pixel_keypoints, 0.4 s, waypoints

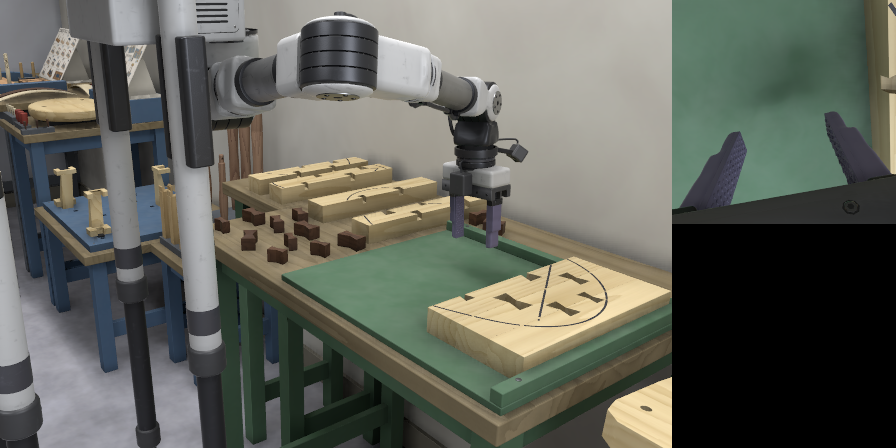R 235 19 1164, 4 96 28, 59 20 -78, 67. Base. Camera 485, 0 -95 -33

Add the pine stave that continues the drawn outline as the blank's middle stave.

R594384609577471603609484610 B500500500
